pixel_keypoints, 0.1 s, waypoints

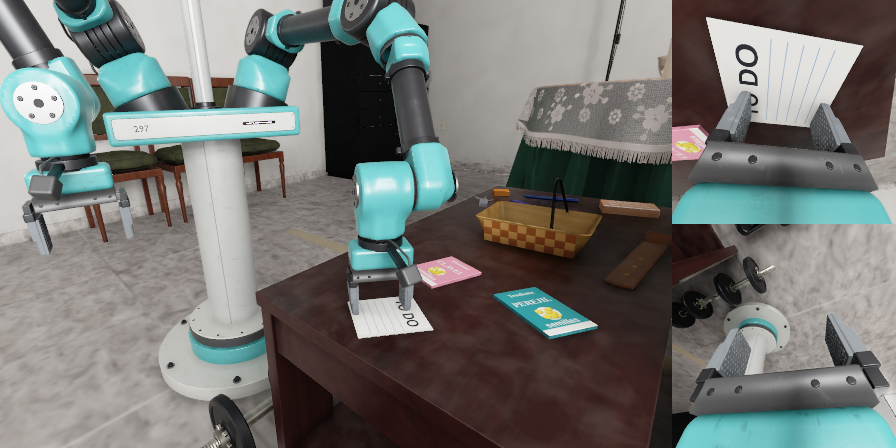R -373 17 522, 3 94 33, -84 20 -50, 94. L 73 128 577, 4 95 32, -100 6 -7, 74. Camera 822, -4 -95 -32

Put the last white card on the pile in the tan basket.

R232396500296504500206529499 L535513525508611535561610515
